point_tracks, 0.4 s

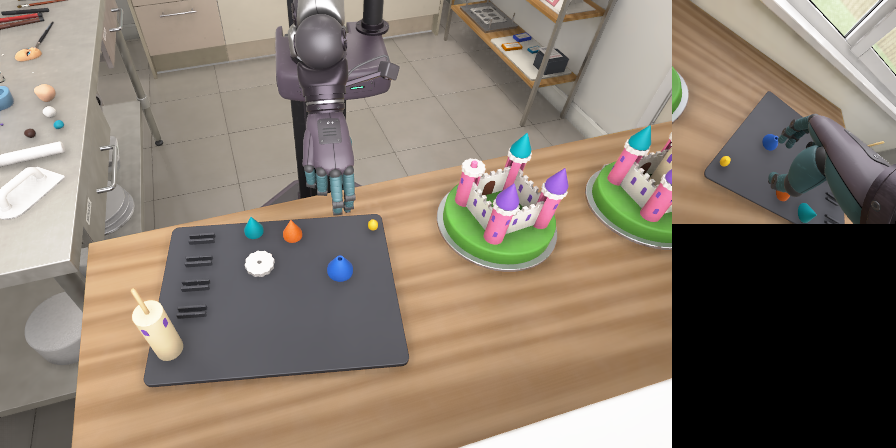R 7 -52 768, 2 65 76, 10 75 -65, 46, tips 15 16 124, 24 77 125, 6 78 125, -10 40 66, -21 39 59. Camera 678, -1 -65 -76
0: (338.1, 134.7, 0.677)
1: (337.1, 178.2, 0.790)
2: (341.2, 206.4, 0.747)
3: (0.015, 0.016, 0.124)
4: (0.024, 0.077, 0.125)
5: (0.006, 0.078, 0.125)
6: (-0.010, 0.040, 0.066)
7: (-0.021, 0.039, 0.059)

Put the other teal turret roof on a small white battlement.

0: (265.2, 144.2, 0.704)
1: (273.9, 185.2, 0.817)
2: (274.1, 212.7, 0.773)
3: (0.015, 0.015, 0.125)
4: (0.024, 0.078, 0.125)
6: (-0.010, 0.040, 0.065)
